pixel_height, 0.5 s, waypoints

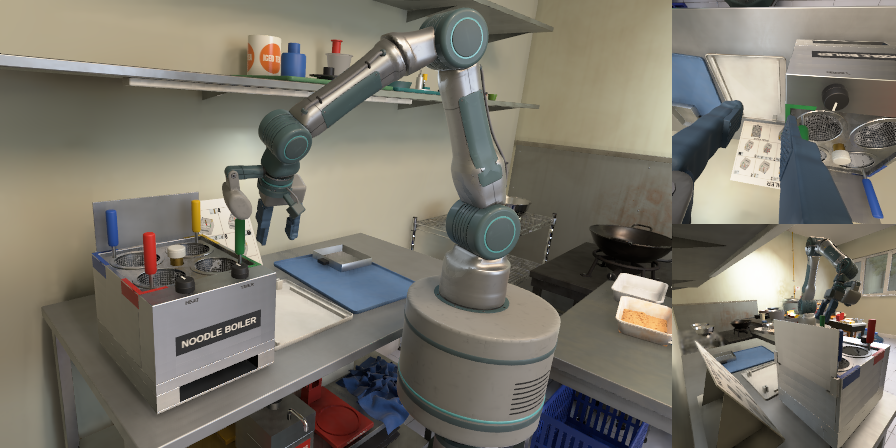R -134 293 914, -19 89 40, -88 3 -48, 51. Base. Camera 602, 2 27 96, 100 -6 0

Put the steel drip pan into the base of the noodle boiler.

R297232266480496495500 B500500500
